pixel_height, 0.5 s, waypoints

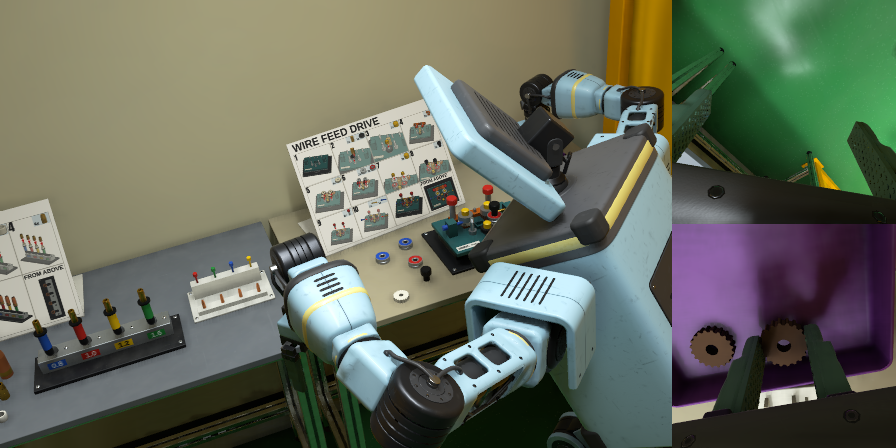R 416 1083 1873, 0 100 -1, 92 0 40, 33. L -152 869 925, 0 100 0, -53 0 -85, 110. Base. Camera 1118, -8 54 83, 99 14 0

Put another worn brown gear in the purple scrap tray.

R536163016501501501510 L319359248 B500500500
